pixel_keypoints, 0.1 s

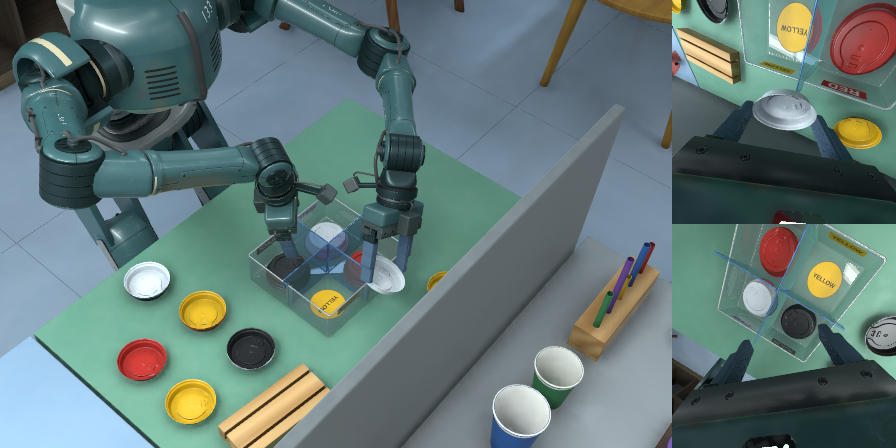R -78 4 1528, 13 48 87, -1 87 -49, 92. L 84 78 1495, -12 94 33, 67 -17 73, 82. Base. Camera 2072, 3 -66 -75

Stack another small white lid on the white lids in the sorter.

R436467489459453487459543501 L554446504549537503525551496 B500500500
